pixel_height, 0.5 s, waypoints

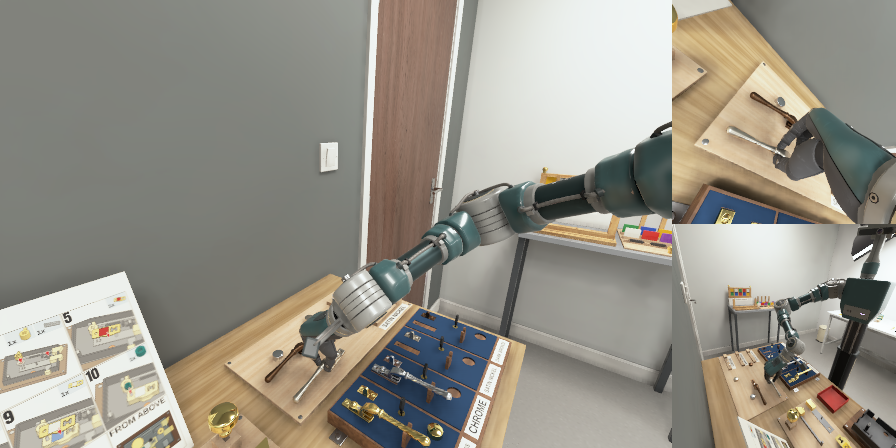R -21 453 501, 12 99 13, -75 0 66, 1, tips 15 34 124, 17 56 125, 6 44 66, -10 41 58, -21 41 53. Base. Camera 484, 0 30 95, 100 -1 0

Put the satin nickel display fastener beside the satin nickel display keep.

R331335092497485501499t501514495i502485494m500501498r499501498l500501499
